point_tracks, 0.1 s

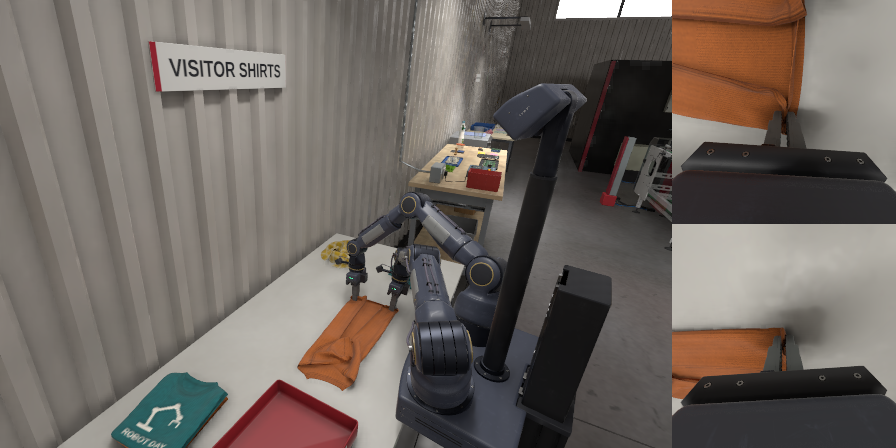R 83 308 1523, -2 97 24, 44 -21 88, 5. L 229 337 1466, -17 94 30, 43 -20 88, 7. Base. Camera 889, 4 -92 -39
0: (355.6, 269.4, 1.495)
1: (353.4, 297.3, 1.512)
2: (355.8, 295.0, 1.534)
10: (398.1, 279.8, 1.430)
11: (392.4, 304.8, 1.478)
12: (390.4, 307.5, 1.454)
base: (0.000, 0.000, 0.000)

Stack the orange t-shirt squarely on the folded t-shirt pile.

0: (355.3, 269.7, 1.494)
1: (353.2, 297.7, 1.510)
2: (355.7, 295.2, 1.534)
10: (398.1, 280.5, 1.429)
11: (392.3, 305.5, 1.477)
12: (390.3, 308.2, 1.452)
